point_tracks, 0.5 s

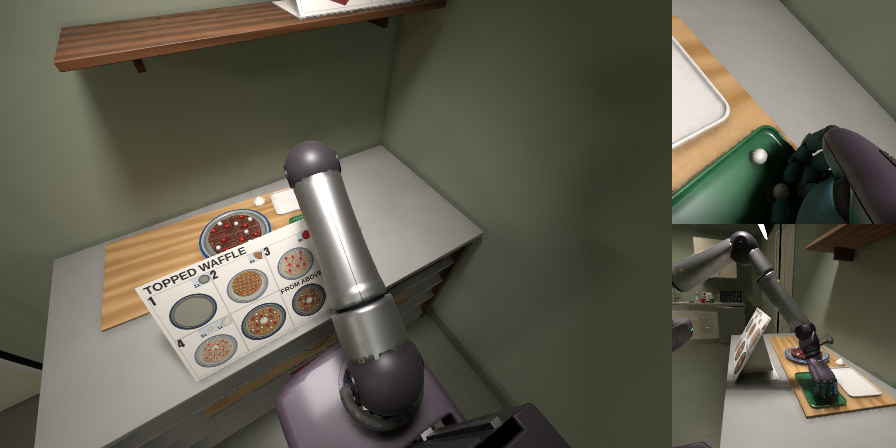R -4 -25 1055, 0 65 76, 75 -50 43, 9, tips 17 30 106, 18 64 108, 6 43 74, -10 40 66, -21 39 60. Base. Camera 808, 0 -65 -76
0: (334.0, 193.8, 0.963)
1: (331.1, 218.3, 1.049)
2: (336.8, 214.6, 1.061)
3: (0.017, 0.030, 0.106)
4: (0.018, 0.064, 0.108)
5: (0.006, 0.043, 0.074)
6: (-0.010, 0.040, 0.066)
7: (-0.021, 0.039, 0.060)
base: (0.000, 0.000, 0.000)

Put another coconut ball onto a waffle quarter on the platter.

0: (333.9, 193.8, 0.964)
1: (331.6, 218.0, 1.050)
2: (336.2, 214.9, 1.060)
3: (0.017, 0.033, 0.106)
4: (0.018, 0.058, 0.107)
5: (0.006, 0.043, 0.073)
6: (-0.010, 0.040, 0.065)
7: (-0.021, 0.039, 0.059)
